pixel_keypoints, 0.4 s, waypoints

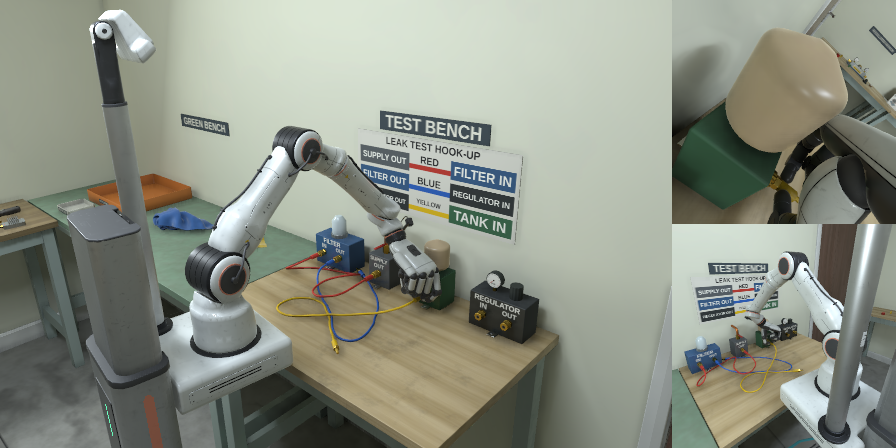R 248 233 1662, -1 95 32, 71 23 -67, 2, tips 25 50 154, 27 82 155, 9 64 89, -14 61 79, -31 60 72. Base. Camera 874, -3 -93 -37

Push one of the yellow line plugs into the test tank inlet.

R583560500576611503584617498t500490501i499508500m500499508r500496504l500500504 B500500500
